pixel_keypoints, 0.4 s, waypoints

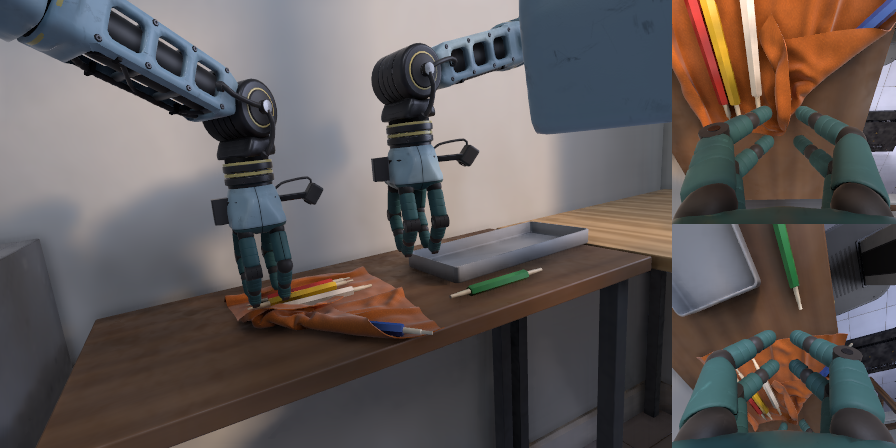R 113 27 529, 11 98 19, 12 18 -98, 13, tips 19 -16 130, 19 14 130, -19 13 130, -19 -13 129. L -90 83 492, 11 98 18, 37 13 -92, 23, tips 19 19 130, 19 -20 130, -19 -19 130, -19 19 130. Base. Camera 216, -11 -98 -18

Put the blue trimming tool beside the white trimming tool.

R545436297559583313549602293t500497501i500504501m500505501r500495501 L413507512429648516423633507t500500501i500500501m500500501r500501501 B500500500
